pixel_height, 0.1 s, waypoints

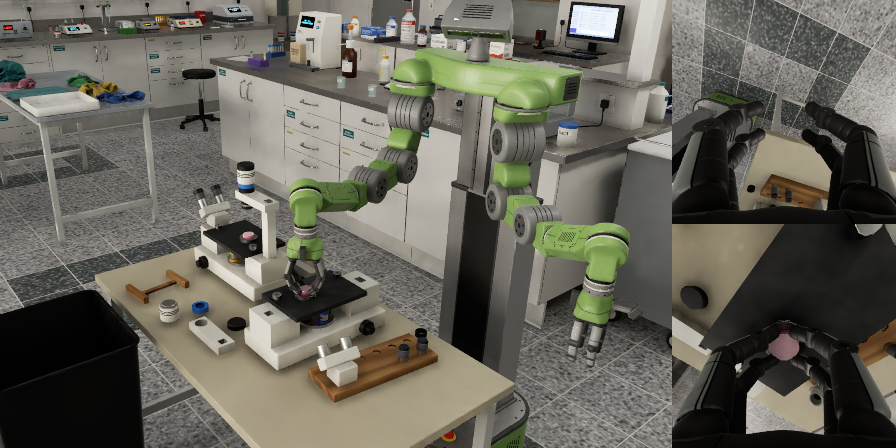R -67 814 1488, -1 100 0, 99 1 -12, 9, tips 19 -12 146, 18 13 145, -18 15 146, -18 -14 146. L 550 790 1177, -1 100 0, -53 0 -85, 45, tips 19 31 146, 18 -30 147, -18 -31 146, -18 30 147. Base. Camera 976, 1 39 92, 100 -2 0

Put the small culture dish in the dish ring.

R304287161500500499503t500499500i500501500m500501500r500499500 L584350185500501500499t500499500i500501500m500500500r500500500 B500500500
